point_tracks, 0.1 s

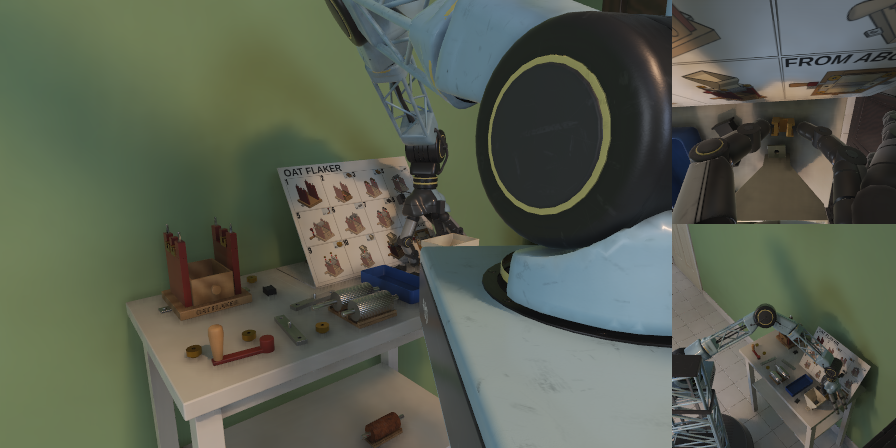R 227 82 1116, 3 98 21, 87 -13 47, 36, tips 0 -31 176, 30 124 157, 0 28 178, -30 125 156. Base. Camera 1155, -4 -98 -22
0: (423.9, 209.0, 1.091)
1: (414.6, 256.7, 1.103)
2: (431.6, 253.2, 1.129)
3: (0.000, -0.031, 0.176)
4: (0.030, 0.124, 0.157)
5: (0.000, 0.028, 0.178)
6: (-0.030, 0.125, 0.156)
base: (0.000, 0.000, 0.000)

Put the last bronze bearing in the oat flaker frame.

0: (423.8, 209.5, 1.091)
1: (415.9, 256.9, 1.106)
2: (430.3, 253.9, 1.128)
3: (0.000, -0.027, 0.176)
5: (0.000, 0.023, 0.178)
